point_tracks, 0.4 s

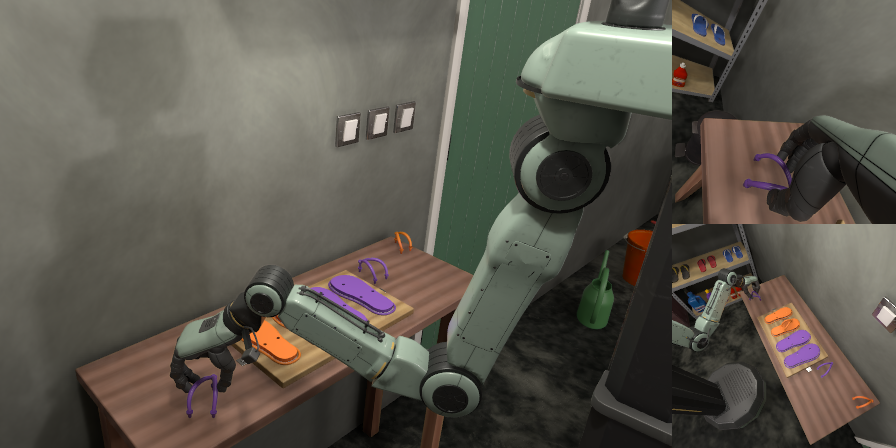R -250 303 1072, -5 83 55, -99 -10 6, 39, tips 20 25 148, 30 87 150, 8 79 149, -13 49 72. Camera 1616, 5 -90 -43
0: (199.1, 336.4, 1.005)
1: (219.2, 383.5, 1.070)
2: (189.0, 379.9, 1.073)
3: (0.020, 0.025, 0.148)
4: (0.030, 0.087, 0.150)
5: (0.008, 0.079, 0.149)
6: (-0.013, 0.049, 0.072)

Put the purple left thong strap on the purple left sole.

0: (198.3, 327.5, 0.997)
1: (215.0, 375.1, 1.062)
2: (192.1, 372.4, 1.065)
3: (0.021, 0.043, 0.145)
4: (0.029, 0.078, 0.148)
5: (0.008, 0.069, 0.146)
6: (-0.013, 0.050, 0.068)
